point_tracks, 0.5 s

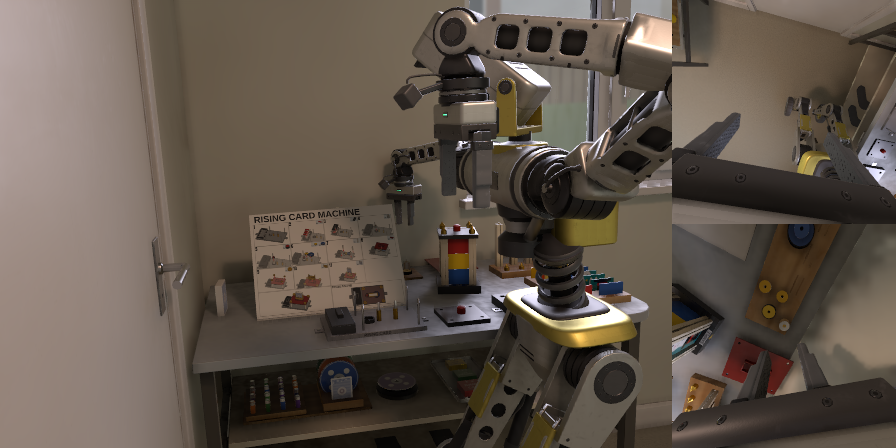R 229 -10 1871, 6 98 19, -73 -8 68, 36. L 176 -43 775, 5 98 19, -15 -18 97, 110. Base. Camera 1293, -6 -98 -19
0: (402.6, 184.1, 1.848)
1: (410.8, 220.7, 1.852)
2: (397.1, 219.4, 1.890)
10: (461.8, 102.3, 0.752)
11: (446.9, 186.0, 0.838)
12: (481.7, 197.9, 0.711)
base: (0.000, 0.000, 0.000)

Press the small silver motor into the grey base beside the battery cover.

0: (403.7, 214.5, 1.868)
1: (411.8, 250.6, 1.872)
2: (398.3, 248.6, 1.910)
10: (461.7, 102.4, 0.752)
11: (446.8, 186.0, 0.838)
12: (481.6, 198.0, 0.711)
